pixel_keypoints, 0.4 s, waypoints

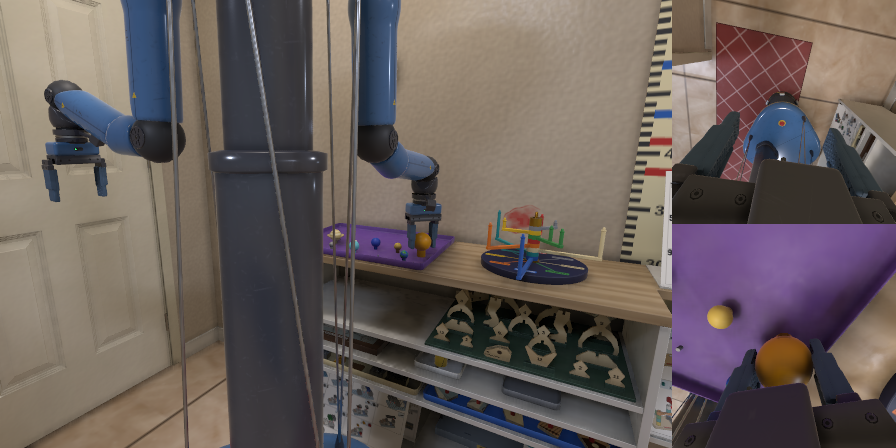R 258 59 1114, 1 98 21, 98 -5 18, 56. L -624 -73 901, -2 97 23, 52 -18 83, 94. Base. Camera 339, -1 -98 -21

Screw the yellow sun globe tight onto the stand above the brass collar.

R586469501574529501594528499 L238378500269450500218458500 B500500500
